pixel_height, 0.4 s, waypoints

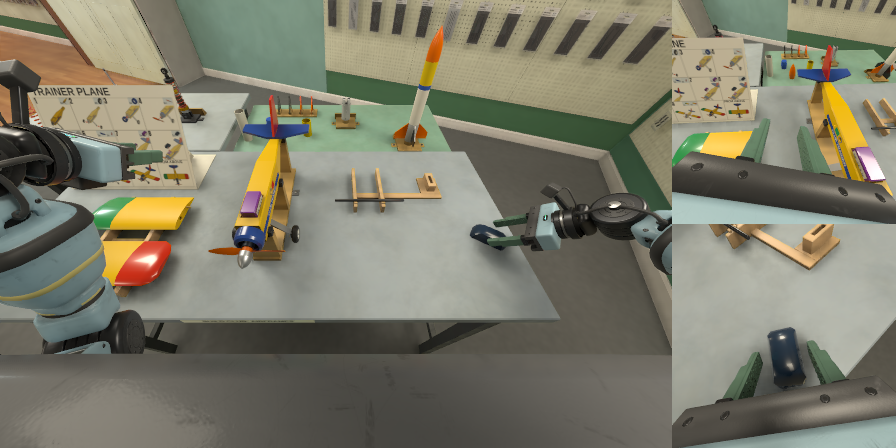R 428 489 341, -53 77 36, 56 0 83, 63. L -347 242 342, 6 56 83, 97 17 -18, 39. Base. Head 0 53. Camera 524, 0 80 60, 100 0 0

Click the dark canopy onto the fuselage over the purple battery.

R491234020500500500500 L140152281
